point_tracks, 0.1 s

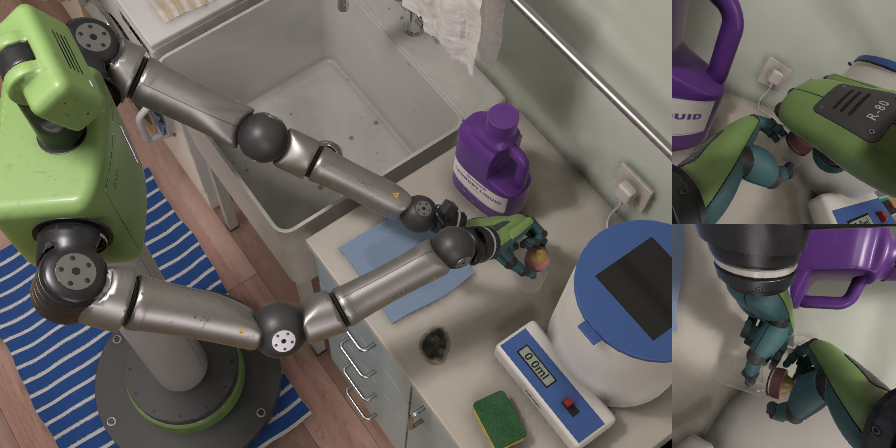R 376 59 1670, 74 53 42, 37 -83 41, 39, tips 15 10 124, 15 84 126, 6 44 74, -10 40 65, -22 39 59. L 359 75 1705, 59 80 -7, -79 56 -24, 43, tips 14 -33 124, 24 -92 126, 6 -90 125, -10 -43 56, -22 -41 51. Camera 2510, -5 -45 -89
0: (492.8, 220.6, 1.620)
1: (530.8, 268.1, 1.658)
2: (539.4, 241.4, 1.683)
3: (0.015, 0.010, 0.124)
4: (0.015, 0.084, 0.126)
5: (0.006, 0.044, 0.074)
6: (-0.010, 0.040, 0.065)
7: (-0.022, 0.039, 0.059)
10: (484.6, 212.2, 1.714)
11: (510.3, 271.8, 1.698)
12: (534.5, 253.0, 1.713)
13: (0.014, -0.033, 0.124)
14: (0.024, -0.092, 0.126)
15: (0.006, -0.090, 0.125)
16: (-0.010, -0.043, 0.056)
17: (-0.022, -0.041, 0.051)

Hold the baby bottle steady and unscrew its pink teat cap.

0: (496.4, 212.9, 1.626)
1: (528.4, 266.4, 1.659)
2: (542.5, 241.8, 1.681)
6: (-0.010, 0.040, 0.066)
7: (-0.021, 0.039, 0.060)
10: (484.6, 212.3, 1.714)
11: (513.2, 269.6, 1.700)
12: (531.6, 255.3, 1.712)
13: (0.016, -0.056, 0.115)
14: (0.023, -0.077, 0.125)
15: (0.006, -0.078, 0.124)
16: (-0.010, -0.042, 0.057)
17: (-0.021, -0.041, 0.051)
